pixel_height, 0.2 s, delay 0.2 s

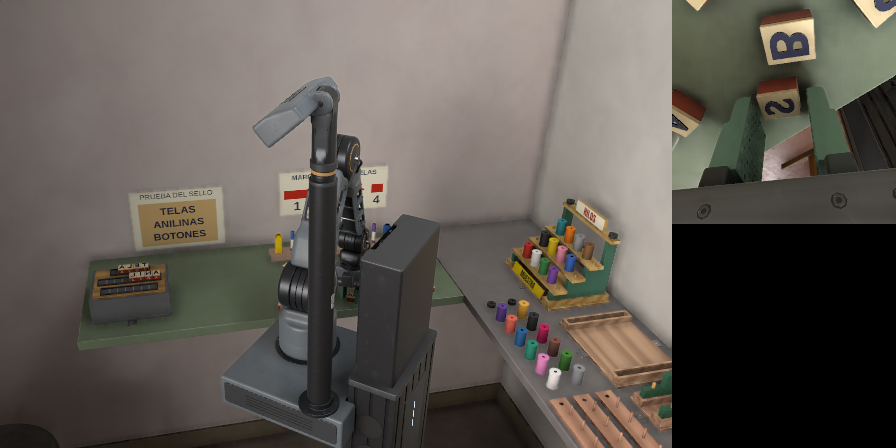R 71 1071 1589, -1 100 0, 95 1 -31, 33. Base. Camera 1095, 1 47 88, 100 -3 0

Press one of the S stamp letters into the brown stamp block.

R350296019500500500467 B500500500
